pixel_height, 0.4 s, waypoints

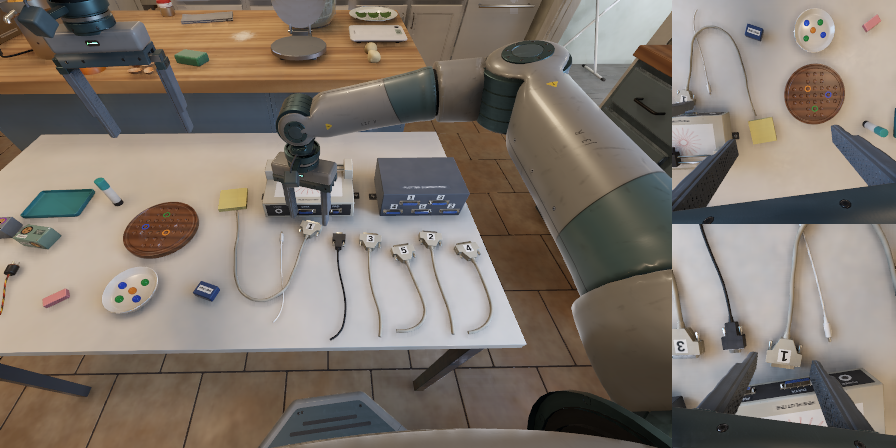R -65 525 454, 0 100 0, -96 0 29, 72. L -362 302 490, 0 100 0, -99 0 -12, 128. Camera 581, 0 78 63, 100 0 0

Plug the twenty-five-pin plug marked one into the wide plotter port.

R310225015 L149126278500500500500
